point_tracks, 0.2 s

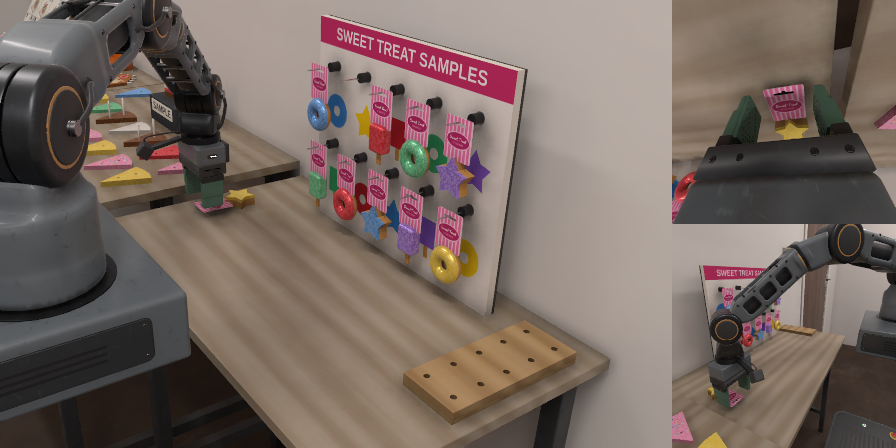R -245 -57 1340, -3 91 42, -54 -37 76, 66. Camera 571, 3 -90 -43
0: (199.4, 129.8, 1.289)
1: (212.4, 200.0, 1.307)
2: (193.8, 184.4, 1.372)

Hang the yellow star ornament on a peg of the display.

0: (200.6, 140.6, 1.297)
1: (213.1, 210.3, 1.316)
2: (194.9, 193.9, 1.381)
